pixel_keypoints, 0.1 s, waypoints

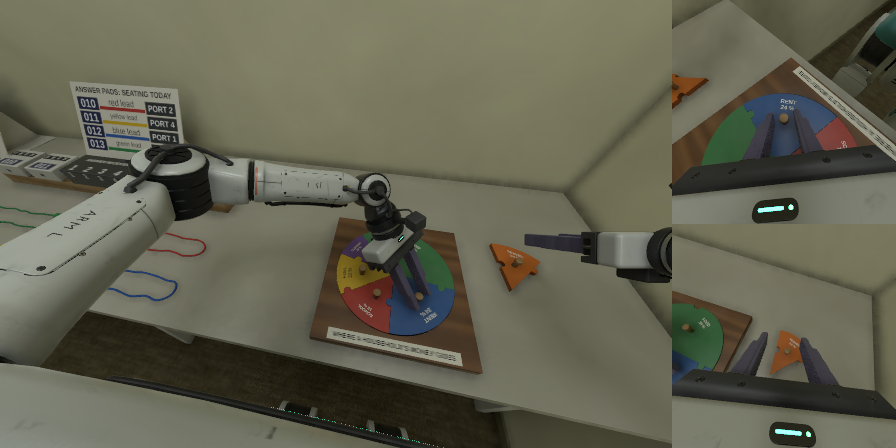R 437 33 460, 0 -2 100, 100 0 0, 60. L 178 157 485, 45 85 27, -70 53 -48, 36. Base. Head 10 48. Camera 1290, 0 -67 -74

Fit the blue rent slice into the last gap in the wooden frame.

R785533500691522500730522500 L560539499573622496588593502 B500500500
